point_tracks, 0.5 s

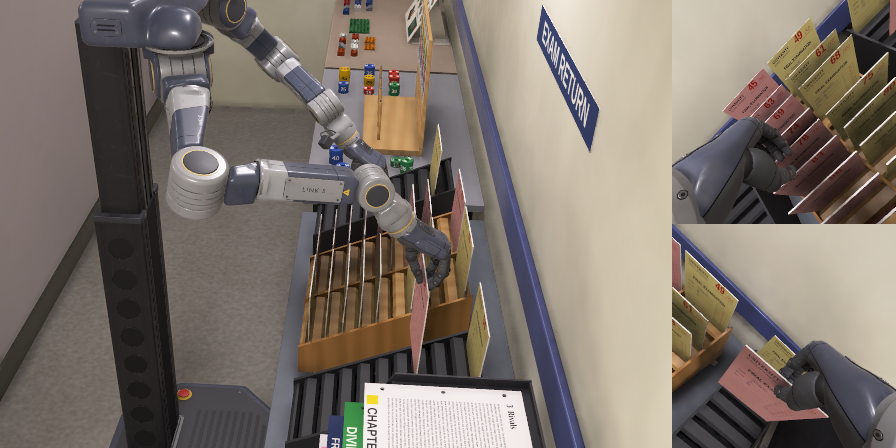R 167 100 1547, -3 85 53, 99 -4 12, 0, tips 15 39 124, 21 53 126, 4 52 124, -12 49 121, -28 49 109. L 76 -71 1990, -3 85 53, -97 -16 19, 14, tips 15 -32 124, 21 -61 125, 4 -61 125, -13 -62 122, -28 -63 109. Base. Camera 2014, 3 -85 -53
0: (429.3, 222.1, 1.483)
1: (418.2, 276.2, 1.545)
2: (428.6, 275.7, 1.548)
3: (0.015, 0.039, 0.124)
4: (0.021, 0.053, 0.126)
5: (0.004, 0.052, 0.124)
6: (-0.012, 0.049, 0.121)
7: (-0.028, 0.049, 0.109)
10: (368.9, 149.5, 1.927)
11: (359.5, 192.7, 1.994)
12: (373.1, 194.8, 1.987)
13: (0.015, -0.032, 0.124)
14: (0.021, -0.061, 0.125)
15: (0.004, -0.061, 0.125)
16: (-0.013, -0.062, 0.122)
17: (-0.028, -0.063, 0.109)
base: (0.000, 0.000, 0.000)

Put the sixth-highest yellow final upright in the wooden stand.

0: (465.1, 195.5, 1.536)
1: (453.1, 248.9, 1.599)
2: (463.1, 248.4, 1.601)
3: (0.016, 0.050, 0.120)
4: (0.020, 0.045, 0.123)
5: (0.004, 0.051, 0.124)
6: (-0.013, 0.048, 0.121)
10: (387.1, 127.2, 1.962)
11: (377.2, 170.5, 2.029)
12: (390.8, 172.4, 2.023)
13: (0.015, -0.033, 0.125)
14: (0.021, -0.062, 0.125)
17: (-0.027, -0.064, 0.109)
